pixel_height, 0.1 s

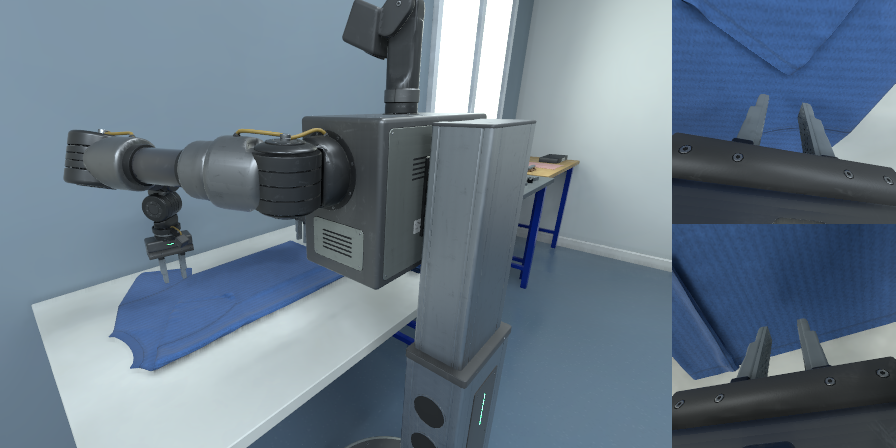R -122 448 1151, -4 100 0, -66 -3 75, 31. L -455 449 865, -2 100 3, -81 0 -58, 35. Base. Camera 531, 0 33 95, 100 1 0

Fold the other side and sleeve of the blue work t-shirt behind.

R301235082500515508500 L170273082507499505500
